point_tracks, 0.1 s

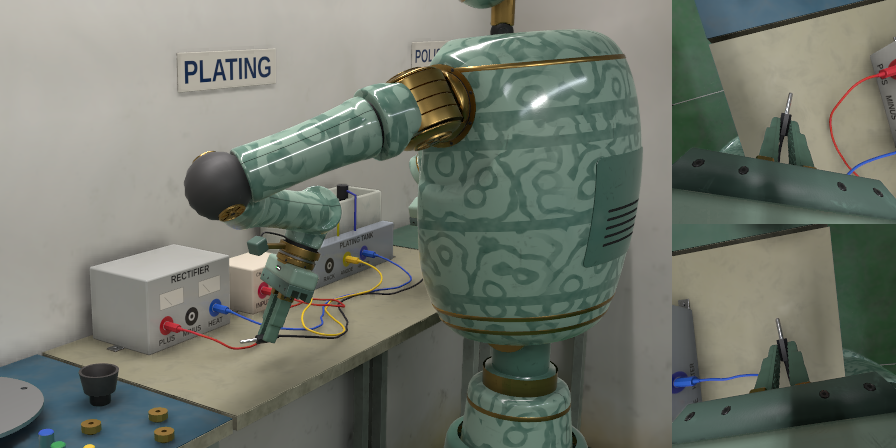R 231 58 2042, 17 83 53, 88 12 -47, 13. L -110 177 1533, -35 94 4, -43 -20 88, 13. Base. Camera 578, 1 -97 -22
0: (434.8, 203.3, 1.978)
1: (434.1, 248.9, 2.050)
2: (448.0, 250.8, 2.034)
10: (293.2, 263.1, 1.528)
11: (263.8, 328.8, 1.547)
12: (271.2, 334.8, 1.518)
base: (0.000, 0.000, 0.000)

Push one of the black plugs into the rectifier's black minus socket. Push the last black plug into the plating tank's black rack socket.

0: (423.4, 198.1, 1.955)
1: (420.0, 244.5, 2.025)
2: (429.3, 245.1, 2.020)
10: (284.6, 249.7, 1.535)
11: (256.6, 314.4, 1.558)
12: (258.5, 318.2, 1.539)
